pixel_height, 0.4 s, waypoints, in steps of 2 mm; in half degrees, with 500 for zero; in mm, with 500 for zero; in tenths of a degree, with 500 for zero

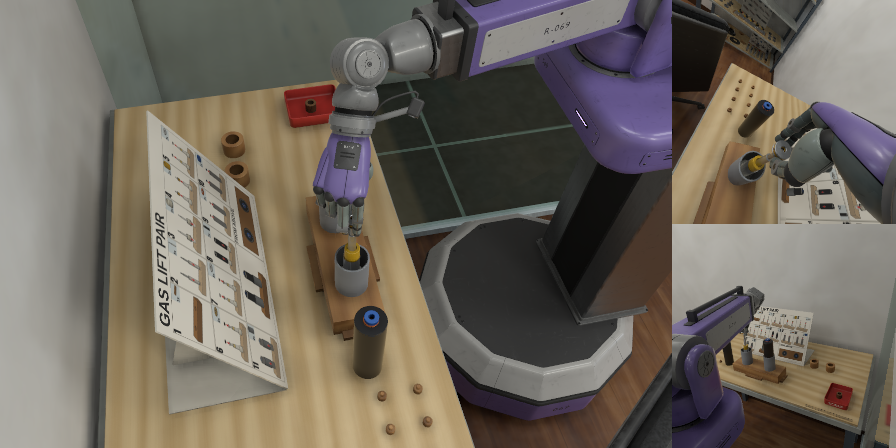R 22 729 572, 0 100 -3, -18 -3 -98, 22, tips 15 29 122, 23 65 123, 6 66 123, -8 29 71, -17 31 63. Base. Camera 1709, 0 79 61, 100 1 0

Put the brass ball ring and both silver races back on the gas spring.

R352223482500500500485t500504499i500498500m500497499r500500498l501500501 B500500500
